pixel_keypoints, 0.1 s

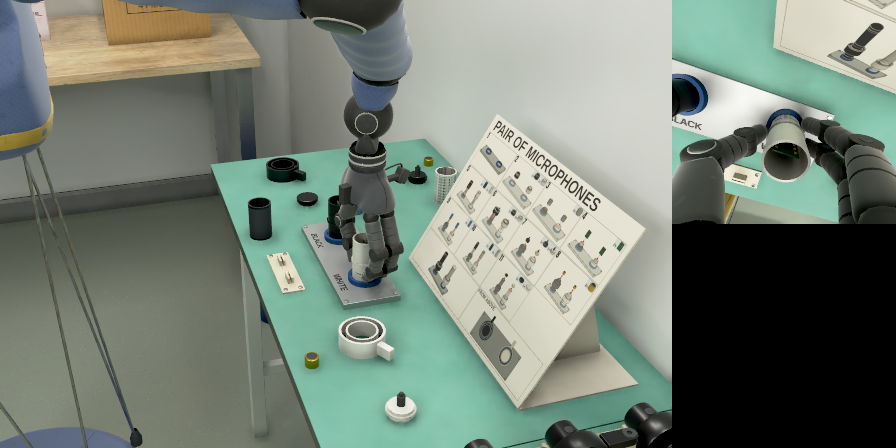R 49 62 1402, -1 87 48, 53 41 -74, 43, tips 0 -33 177, 15 32 178, -15 32 178. Base. Camera 1576, 0 -88 -48

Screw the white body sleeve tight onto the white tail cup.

R529459500517540500538565500t500500500i500500500m500500500
